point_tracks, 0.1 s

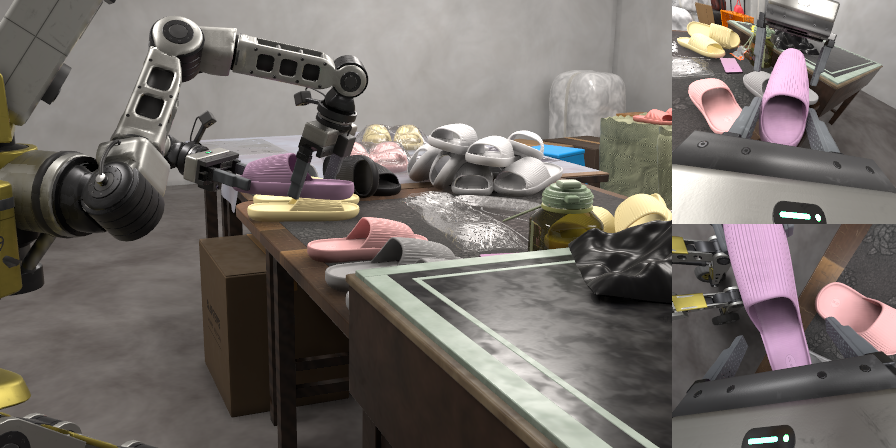R -42 -69 1444, -30 87 39, 49 -21 85, 110. L -153 -82 1497, 88 30 -37, -44 22 -87, 60. Camera 1153, -1 -97 -24
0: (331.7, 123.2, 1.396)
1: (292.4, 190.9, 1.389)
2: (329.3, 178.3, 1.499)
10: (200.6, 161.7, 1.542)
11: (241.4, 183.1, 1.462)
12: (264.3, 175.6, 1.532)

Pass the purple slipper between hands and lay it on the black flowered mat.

0: (332.3, 121.4, 1.395)
1: (292.9, 189.2, 1.387)
2: (329.8, 176.7, 1.498)
10: (200.7, 162.0, 1.542)
11: (243.0, 182.5, 1.467)
12: (262.9, 176.3, 1.527)
